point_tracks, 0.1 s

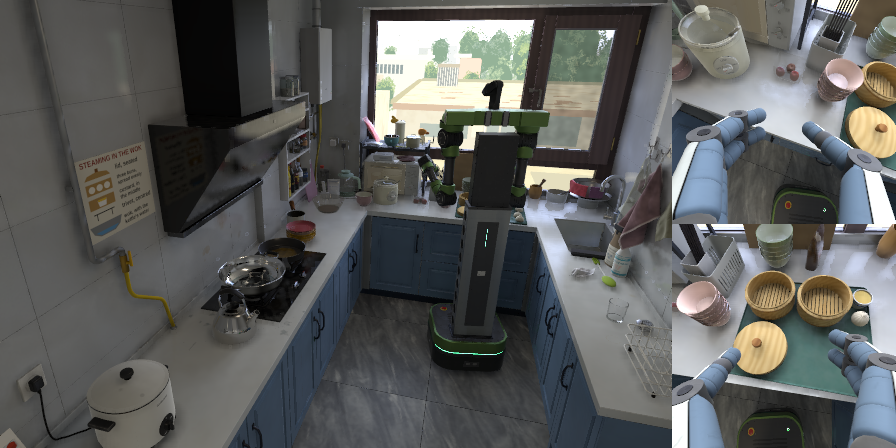R 1126 -315 3236, 5 42 91, 100 3 -6, 97, tips 0 -58 145, 12 56 146, -12 57 147. L 673 -336 3241, 0 40 91, 100 0 0, 40, tips 0 29 146, 12 -28 147, -12 -28 147. Base. Camera 1437, 0 -92 -38
0: (495.5, 170.8, 3.127)
1: (482.6, 179.2, 3.240)
2: (499.1, 179.6, 3.232)
3: (0.000, -0.058, 0.145)
4: (0.012, 0.056, 0.146)
5: (-0.012, 0.057, 0.147)
10: (431.3, 168.0, 3.131)
11: (432.2, 176.6, 3.241)
12: (423.9, 176.6, 3.241)
13: (0.000, 0.029, 0.146)
14: (0.012, -0.028, 0.147)
15: (-0.012, -0.028, 0.147)
base: (0.000, 0.000, 0.000)

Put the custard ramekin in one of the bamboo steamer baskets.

0: (495.7, 170.7, 3.124)
1: (482.7, 179.2, 3.237)
2: (499.3, 179.6, 3.230)
4: (0.012, 0.057, 0.146)
10: (431.4, 168.0, 3.128)
11: (432.3, 176.6, 3.238)
12: (423.9, 176.5, 3.238)
13: (0.000, 0.029, 0.145)
14: (0.012, -0.027, 0.146)
15: (-0.012, -0.028, 0.146)
base: (0.049, -0.016, -0.064)
